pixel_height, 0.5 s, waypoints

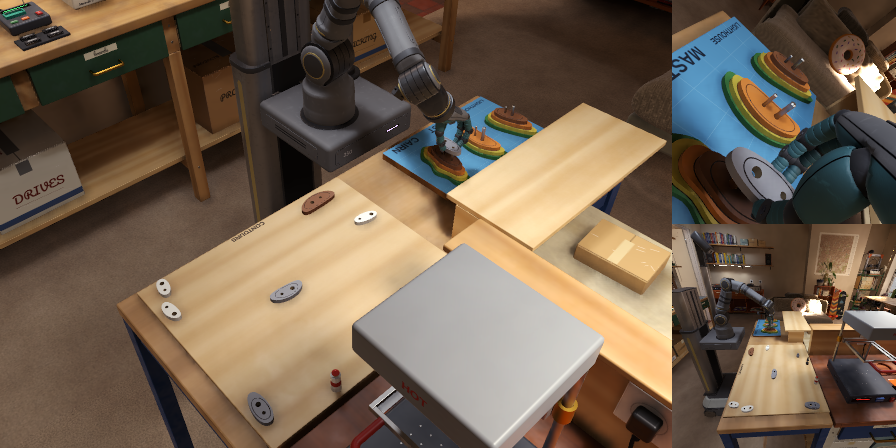R 226 822 1111, 0 100 0, 86 0 51, 24, tips 13 21 104, 17 57 105, 4 58 105. Base. Camera 916, -2 69 73, 100 2 0

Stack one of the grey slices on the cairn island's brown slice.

R448148078500500500485t501519494i500486496m500493498 B500500500
